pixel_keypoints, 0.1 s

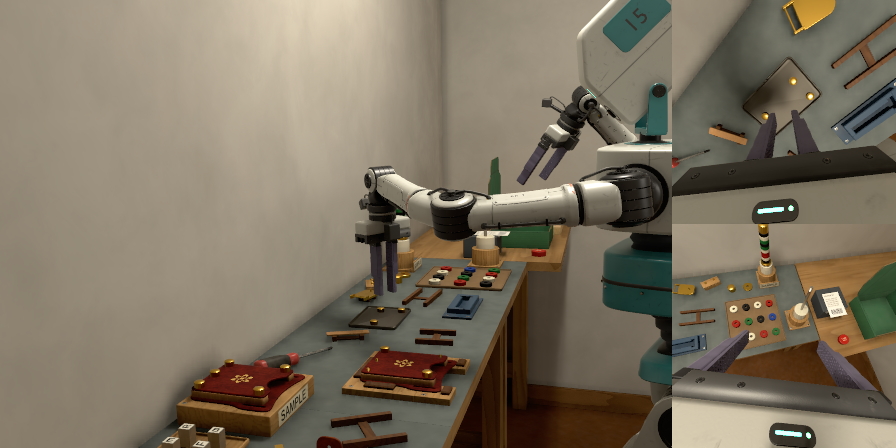R 561 -133 1992, -40 77 51, 66 -14 74, 128. L 117 152 1662, 5 99 16, 82 -13 55, 29. Base. Camera 1338, -4 -99 -16

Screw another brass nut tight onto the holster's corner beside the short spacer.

R718377500683432500707425500 L544517522552587523538593520
